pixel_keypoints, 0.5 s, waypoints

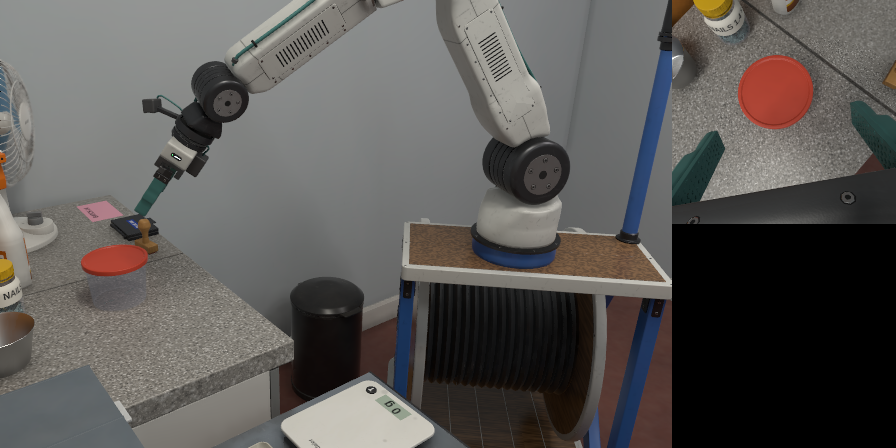R -323 -51 1079, -59 75 30, -2 -39 92, 110. Camera 1374, 2 -92 -38

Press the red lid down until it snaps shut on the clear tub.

R358370500
